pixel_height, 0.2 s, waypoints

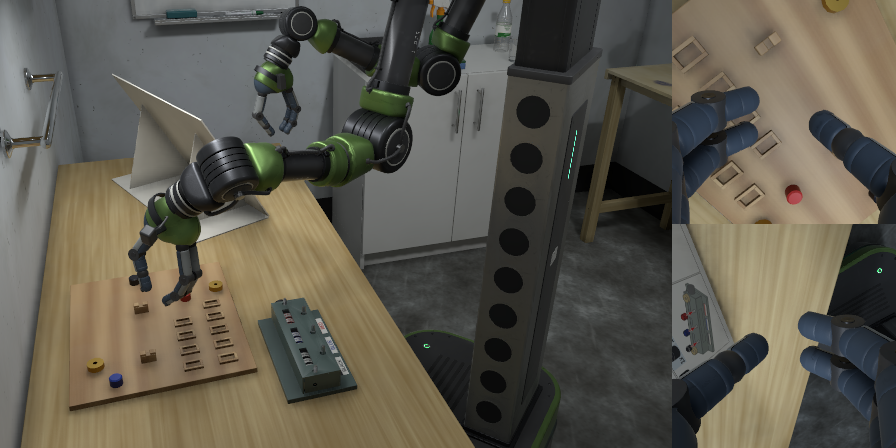R -129 536 1484, 5 100 1, 85 -5 53, 18, tips 0 -18 146, 12 17 147, -12 17 147. L -273 594 901, -25 96 -15, -91 -18 38, 30, tips 0 24 145, 12 -23 147, -12 -23 146. Base. Camera 710, 0 47 88, 100 -1 0

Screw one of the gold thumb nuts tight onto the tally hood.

R277127174500500500501t500500500i500500500m500501500 L122304109512457491499t500500500i500500500m500500500 B500500500
